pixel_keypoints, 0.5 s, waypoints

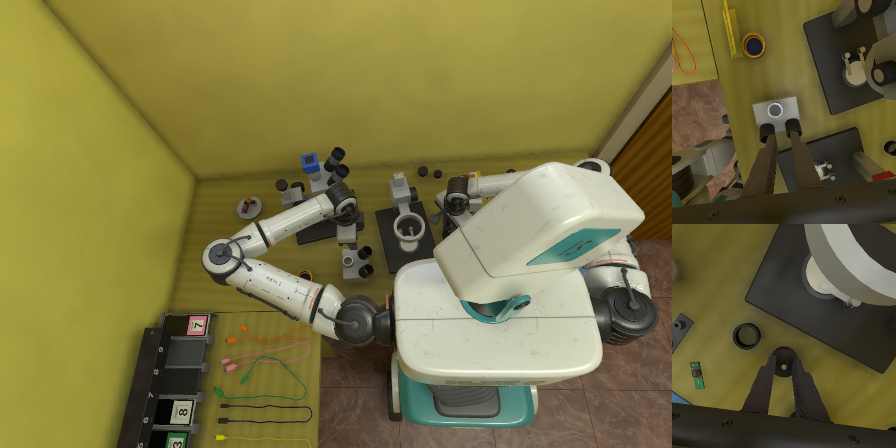R 375 24 1292, 16 45 88, -48 -74 47, 24. L 52 53 1159, 16 44 88, 2 -89 45, 20. Base. Camera 1240, -16 -45 -88

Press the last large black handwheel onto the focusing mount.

R616484499614513504610506495 B500500500
